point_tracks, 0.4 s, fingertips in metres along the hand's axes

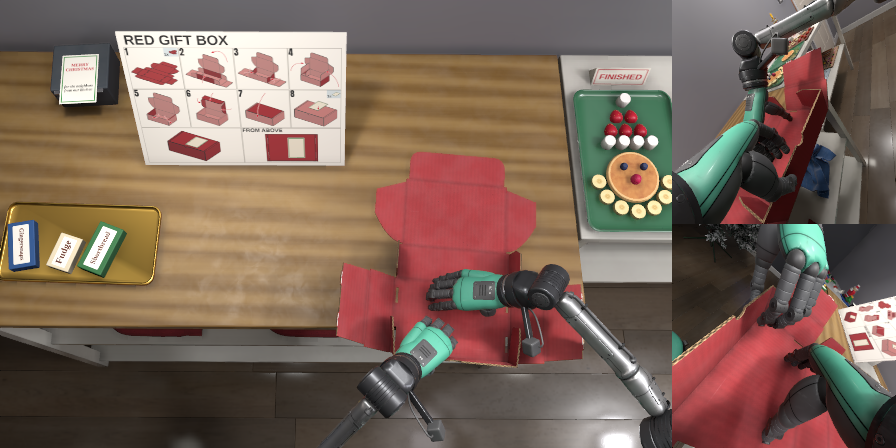R 247 163 1305, -4 28 96, -99 -11 -1, 96, tips 12 -11 122, 21 105 125, 3 107 125, -12 107 122, -28 103 103. L 179 239 1227, 11 20 97, -72 69 -6, 31, tips 13 -24 124, 21 -70 125, 4 -70 125, -13 -71 121, -27 -73 109. Base. Camera 2164, 0 -31 -95
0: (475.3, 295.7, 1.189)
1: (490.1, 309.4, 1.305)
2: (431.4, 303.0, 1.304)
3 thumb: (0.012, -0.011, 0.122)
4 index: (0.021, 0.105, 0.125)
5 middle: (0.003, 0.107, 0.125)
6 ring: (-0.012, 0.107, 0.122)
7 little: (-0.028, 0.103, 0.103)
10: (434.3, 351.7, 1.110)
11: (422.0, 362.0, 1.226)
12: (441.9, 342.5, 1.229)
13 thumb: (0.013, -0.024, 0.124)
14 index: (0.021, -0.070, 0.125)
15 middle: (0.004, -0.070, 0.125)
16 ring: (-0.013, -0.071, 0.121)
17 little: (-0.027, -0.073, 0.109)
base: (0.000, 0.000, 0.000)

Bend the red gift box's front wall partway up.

0: (471.8, 288.4, 1.208)
1: (487.2, 301.3, 1.322)
2: (433.4, 300.1, 1.323)
3 thumb: (0.012, -0.008, 0.123)
4 index: (0.021, 0.106, 0.125)
5 middle: (0.009, 0.096, 0.127)
7 little: (-0.028, 0.104, 0.102)
10: (438.9, 342.8, 1.111)
11: (428.4, 351.9, 1.226)
12: (441.1, 338.7, 1.229)
13 thumb: (0.012, -0.031, 0.123)
16 ring: (-0.013, -0.071, 0.122)
